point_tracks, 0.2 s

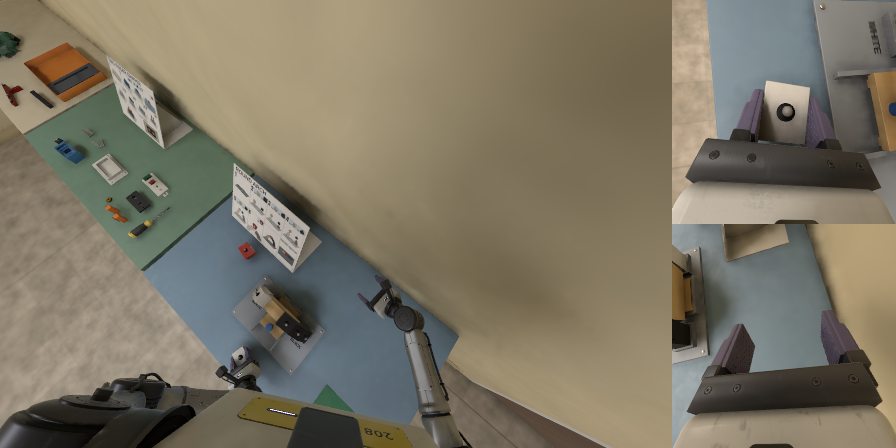R 125 235 814, -57 -33 75, 72 -64 26, 80. L -355 500 843, -45 -35 82, 81 -54 22, 45. Base. Head 10 68. Camera 1803, 0 -37 -93
0: (394.7, 308.0, 0.724)
1: (359.8, 297.6, 0.801)
2: (378.5, 278.0, 0.827)
10: (244.7, 386.1, 0.745)
11: (248.5, 350.2, 0.850)
12: (232.9, 361.8, 0.836)
base: (0.000, 0.000, 0.000)
head: (0.175, 1.187)

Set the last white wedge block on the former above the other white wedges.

0: (394.7, 308.0, 0.724)
1: (359.8, 297.6, 0.801)
2: (378.5, 277.9, 0.827)
10: (244.6, 386.1, 0.744)
11: (247.3, 351.1, 0.849)
12: (234.1, 360.9, 0.837)
